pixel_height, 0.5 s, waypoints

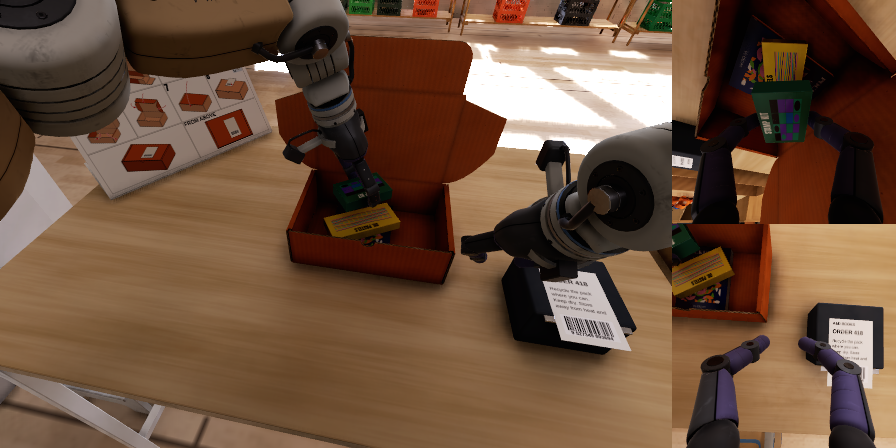R 205 311 261, 8 87 49, 99 0 -16, 33, tips 0 -25 146, 0 25 146. L 43 337 435, 30 94 14, -41 0 91, 49, tips 0 33 146, 0 -33 147. Base. Head 9 44. Camera 447, 0 70 72, 100 0 0

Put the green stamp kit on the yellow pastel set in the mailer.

R501257136500500500501t500499500i500501500 L359213052500500500485t500488497i500518496 B499500500 E497499
